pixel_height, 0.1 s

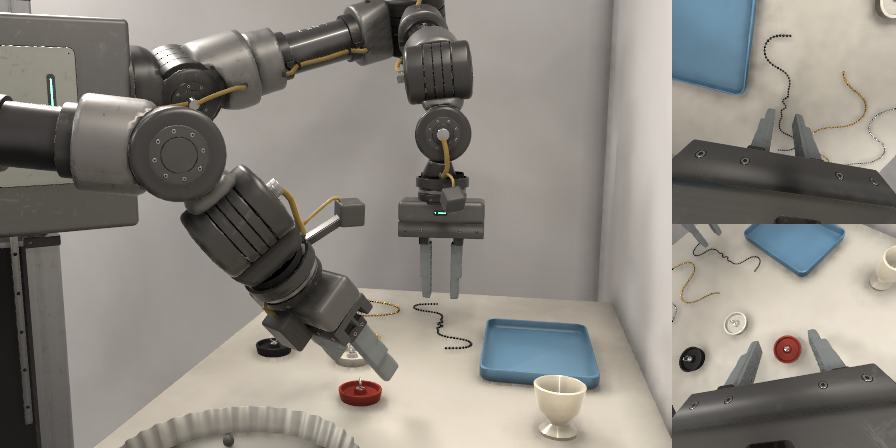R 21 252 692, 51 74 44, 65 0 -76, 65. L 140 247 938, 0 100 0, -98 0 22, 26. Camera 298, 0 17 99, 100 1 0

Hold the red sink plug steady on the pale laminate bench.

R358371029 L440303030500500500500
